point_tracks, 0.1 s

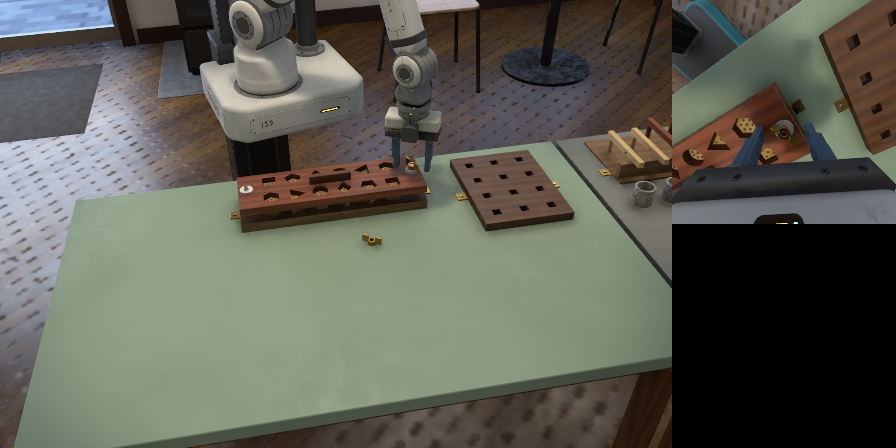R 164 -131 1421, 4 79 61, 96 14 -25, 56. Base. Camera 1642, -4 -79 -62
0: (412.7, 112.8, 1.347)
1: (393.8, 160.2, 1.430)
2: (428.5, 164.3, 1.411)
base: (0.000, 0.000, 0.000)

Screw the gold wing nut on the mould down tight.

0: (412.6, 112.5, 1.347)
1: (393.7, 160.1, 1.429)
2: (428.6, 163.9, 1.412)
